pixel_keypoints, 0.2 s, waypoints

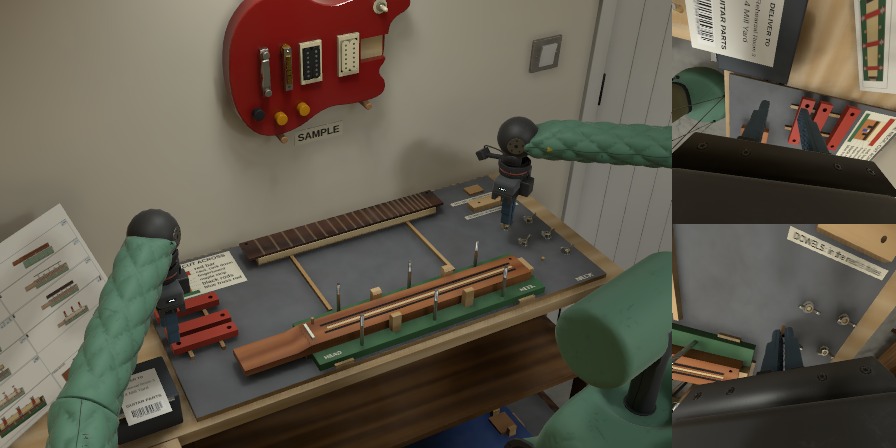R 390 -16 1893, 1 82 58, 54 -49 69, 5. L -303 189 1511, 1 82 57, -44 -51 74, 40. Base. Camera 1150, -1 -82 -57

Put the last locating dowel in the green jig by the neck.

R678436468671507469673501467 L325576500 B500500500
